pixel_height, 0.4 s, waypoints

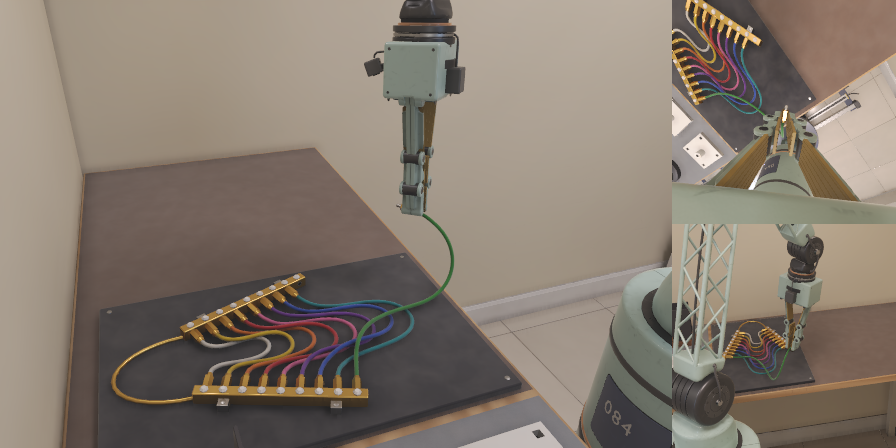R 133 388 788, 2 99 -14, 42 12 90, 11. Base. Camera 547, 1 48 88, 100 -2 0

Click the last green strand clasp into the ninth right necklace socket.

R330258082491533502489 B500500500
